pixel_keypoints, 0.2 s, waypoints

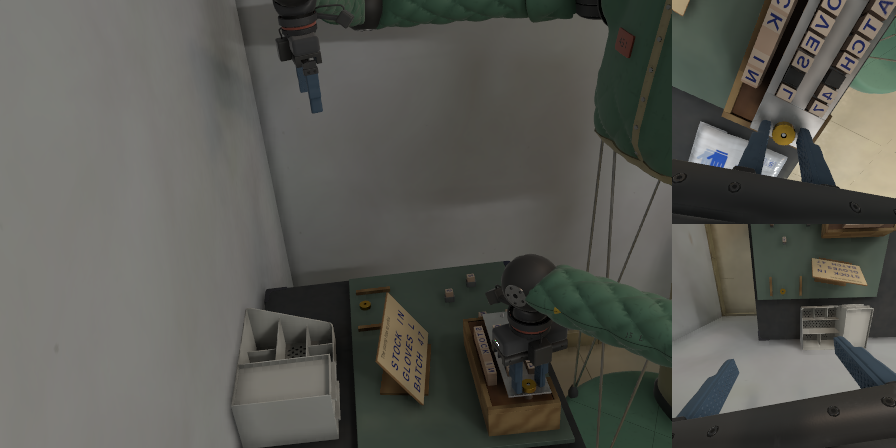R -48 -241 1267, 13 85 51, 21 48 -85, 110. L 325 266 1144, 13 85 52, 96 -24 15, 31. Camera 961, -13 -85 -51

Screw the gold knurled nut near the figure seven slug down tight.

R463212500467291500480324500 L691652501698727502683740498
